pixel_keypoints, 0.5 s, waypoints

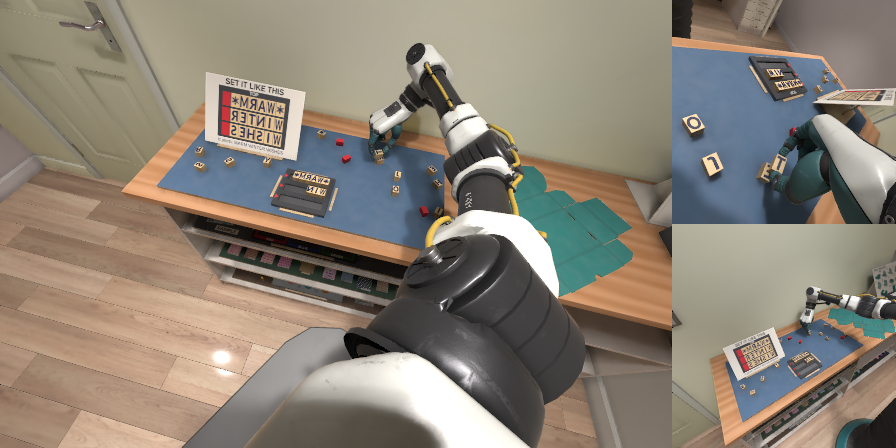R 126 -213 767, -8 56 83, -95 20 -23, 12, tips 16 29 123, 16 67 125, 6 45 62, -10 43 56, -22 42 51. Base. Head -47 52. Camera 567, 7 -55 -83

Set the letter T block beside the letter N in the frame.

R555334503548389502541391505t500500500i500500500m500499501r500499500l501500500 B500500500
